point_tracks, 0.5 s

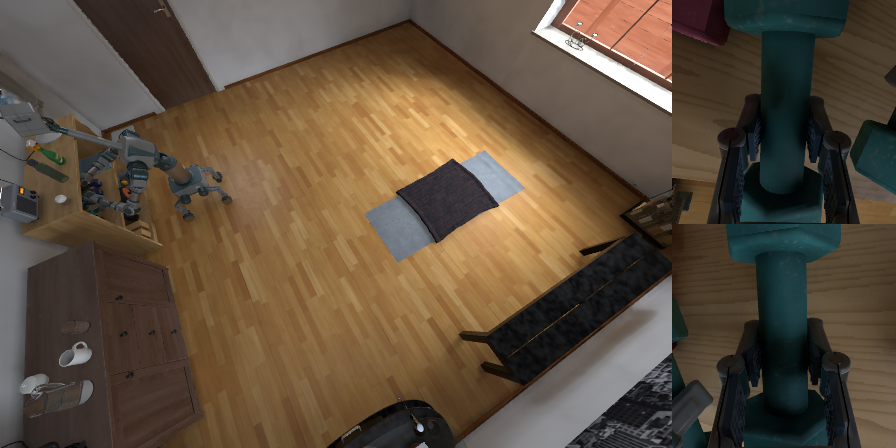R -2221 -197 2047, -21 74 64, -46 -65 60, 30. L -2118 -141 2022, -37 42 83, -71 -70 4, 30. Base. Camera 2246, -3 -41 -91
0: (85.4, 190.5, 1.970)
1: (91.5, 203.0, 2.032)
2: (92.5, 199.8, 2.062)
10: (93.4, 200.7, 1.922)
11: (98.5, 205.4, 2.023)
12: (102.2, 209.3, 2.021)
base: (0.000, 0.000, 0.000)

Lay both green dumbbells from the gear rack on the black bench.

0: (97.0, 183.7, 1.984)
1: (102.9, 195.4, 2.055)
2: (103.2, 194.1, 2.067)
10: (102.5, 196.5, 1.924)
11: (107.9, 201.2, 2.027)
12: (110.4, 204.6, 2.024)
